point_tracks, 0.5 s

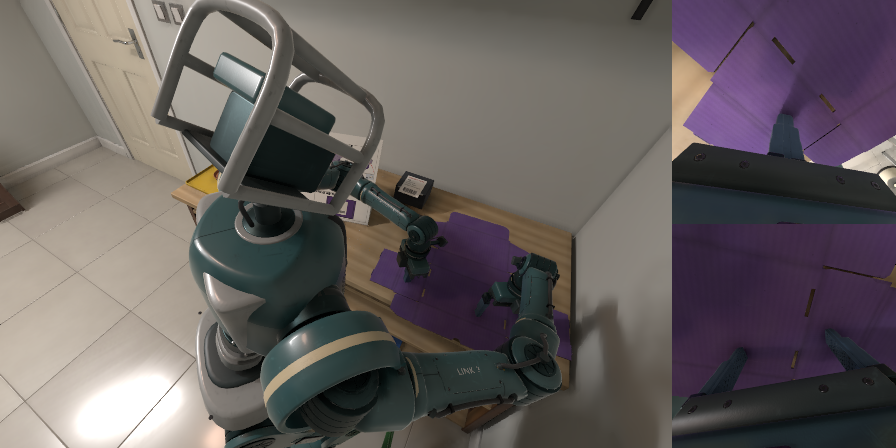R 460 249 843, -2 70 72, 100 4 -1, 110. L 219 165 919, -2 71 70, 14 70 -70, 0. Base. Camera 776, 3 -71 -71
0: (518.8, 288.7, 0.757)
1: (475.8, 310.7, 0.844)
2: (522.2, 312.7, 0.843)
10: (414.6, 251.4, 0.835)
11: (407.7, 279.5, 0.912)
12: (405.7, 274.1, 0.926)
base: (0.000, 0.000, 0.000)

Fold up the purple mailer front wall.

0: (498.3, 292.2, 0.754)
1: (456.5, 308.1, 0.853)
2: (505.2, 322.7, 0.826)
10: (407.6, 237.4, 0.880)
11: (400.2, 265.1, 0.957)
12: (400.3, 260.2, 0.971)
